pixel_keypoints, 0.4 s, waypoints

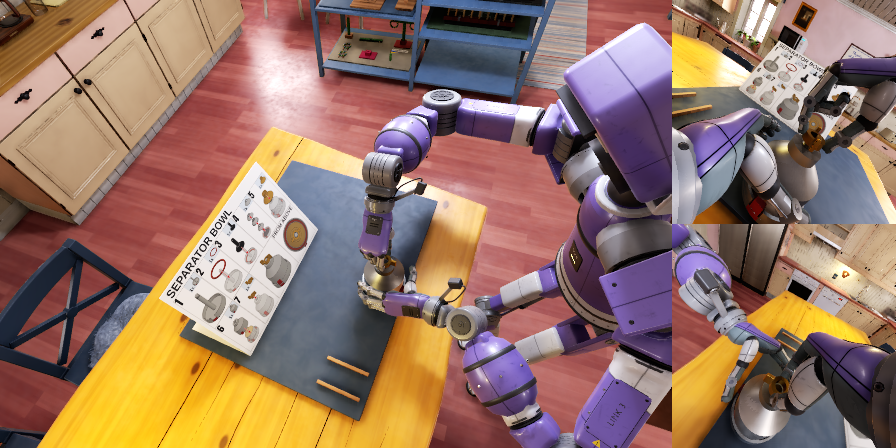R 113 85 886, 20 58 79, -36 79 -49, 14, tips 17 25 124, 15 64 125, 7 45 63, -10 43 56. L 124 130 928, -22 -47 85, 95 -28 9, 96, tips 15 21 118, 21 -114 120, 4 -114 120, -13 -114 118. Base. Camera 1874, -8 -54 -84

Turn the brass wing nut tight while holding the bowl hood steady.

R541509504548547498544558507t501529490i505473489m500500500r500500500 L563614530567559527524579528t500498501i500509504m500508505r500508504 B500500500
